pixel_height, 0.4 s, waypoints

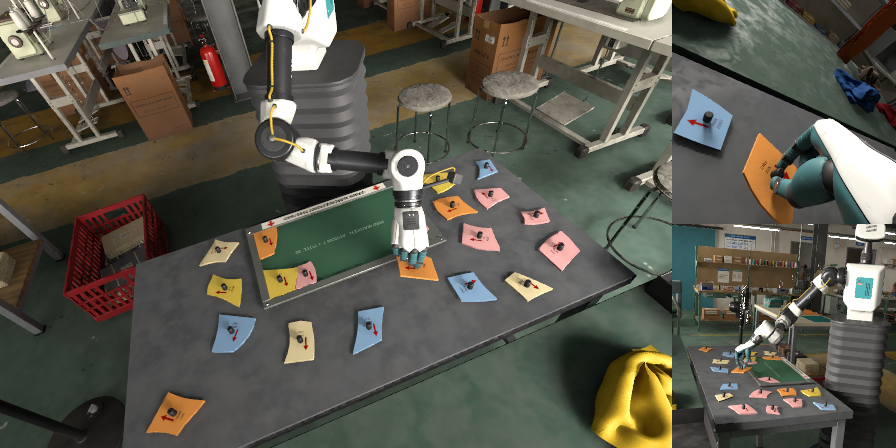R 104 665 495, -1 100 -1, -4 -1 -100, 1, tips 15 35 125, 16 59 126, 7 45 66, -10 41 59, -22 41 53. Base. Camera 737, -9 72 69, 99 13 0

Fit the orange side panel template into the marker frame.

R416242071500432500499t501508498i501492498m500500500r500500500l500500500 B500500500
